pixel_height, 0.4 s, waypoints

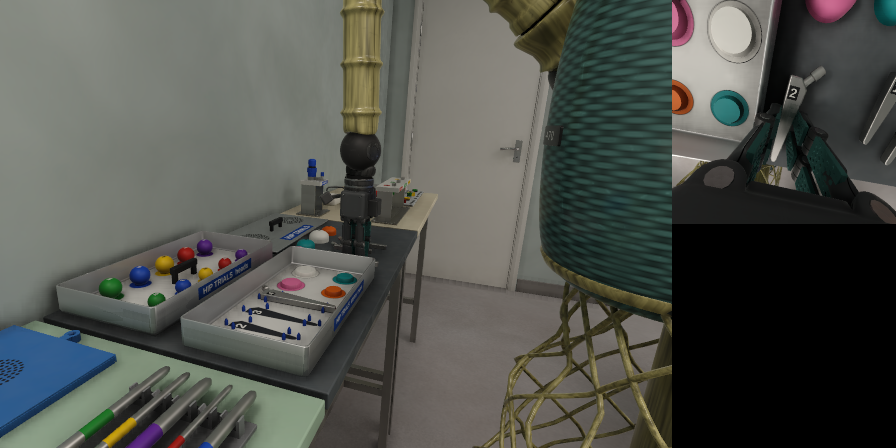R 55 283 827, 1 100 0, 39 0 92, 18. Base. Camera 320, 1 25 97, 100 -4 0

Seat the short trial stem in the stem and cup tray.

R345233098501500500494 B500500500
